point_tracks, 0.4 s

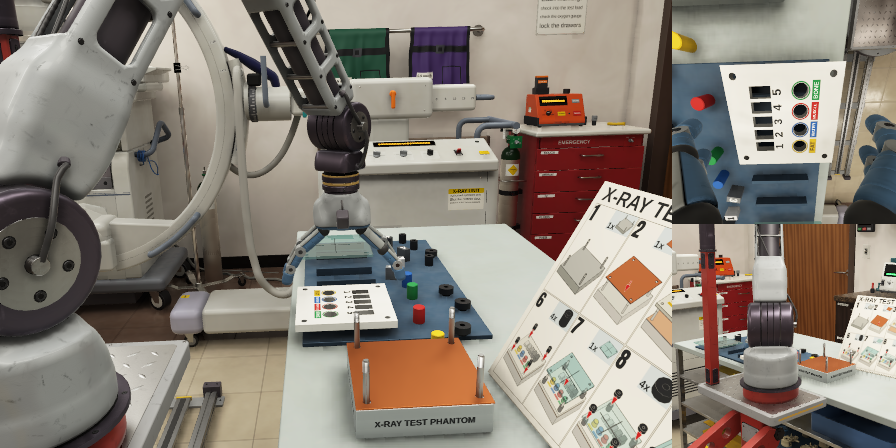R 12 90 909, 3 96 26, -100 4 -3, 126, tips 18 -92 135, 18 92 135, -18 92 135, -18 -92 135. Base. Camera 405, -3 -96 -26
0: (340.5, 207.2, 0.877)
1: (385.7, 275.0, 0.911)
2: (298.6, 278.6, 0.906)
3: (0.018, -0.092, 0.135)
4: (0.018, 0.092, 0.135)
5: (-0.018, 0.092, 0.135)
6: (-0.018, -0.092, 0.135)
base: (0.000, 0.000, 0.000)

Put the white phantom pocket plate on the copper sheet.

0: (340.3, 216.2, 0.880)
1: (385.4, 283.4, 0.915)
2: (298.6, 287.0, 0.910)
6: (-0.018, -0.091, 0.135)
